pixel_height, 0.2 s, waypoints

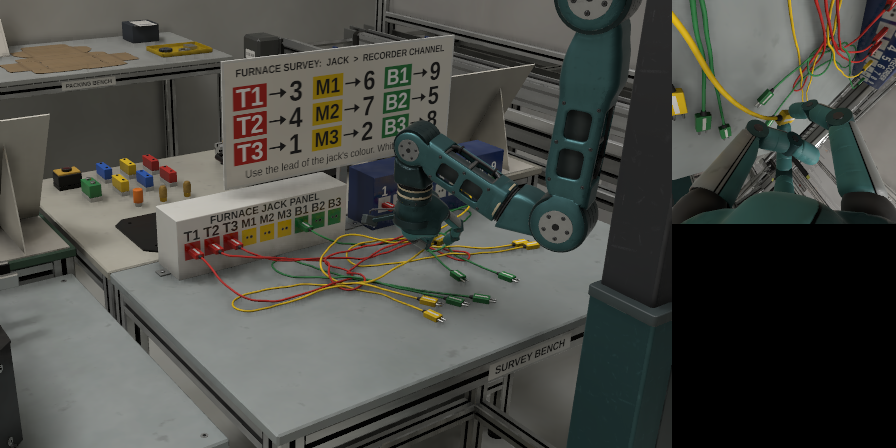R 204 645 1474, 39 72 58, 45 -69 56, 25, tips 0 29 106, 14 8 150, -16 9 151. Base. Camera 730, 1 39 92, 100 -3 0

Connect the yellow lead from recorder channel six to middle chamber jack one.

R426235092501463500485t500500499i486492492m515491491 B500500500
